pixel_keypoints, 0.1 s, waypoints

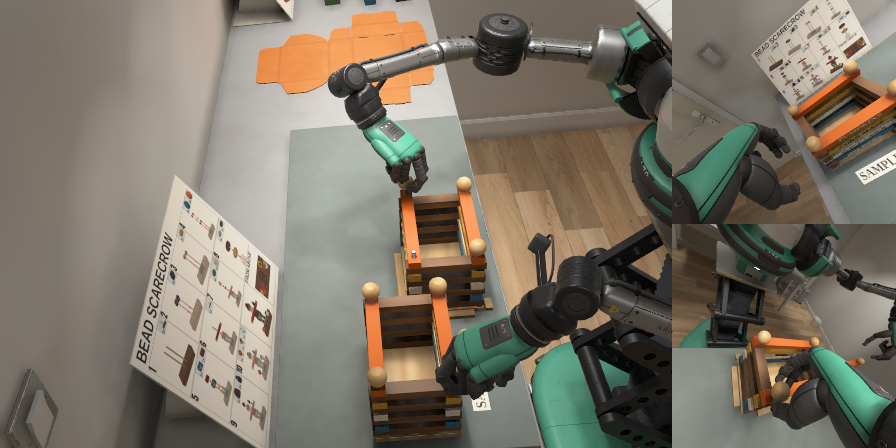R 131 -81 1358, 11 74 67, 77 36 -52, 22, tips 15 27 124, 24 64 125, 6 63 125, -10 43 56, -22 42 51. L 196 214 985, 10 73 68, 100 -9 -5, 44, tips 15 -17 125, 24 -76 125, 6 -77 125, -10 -40 66, -22 -39 59. Base. Camera 1886, -10 -74 -67

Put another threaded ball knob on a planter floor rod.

R565357501562432498574439503t501514496i499492498m501494497r500500500l500500500 L645648500t500501500i500500500m500500500r500500499l500500500 B500500500
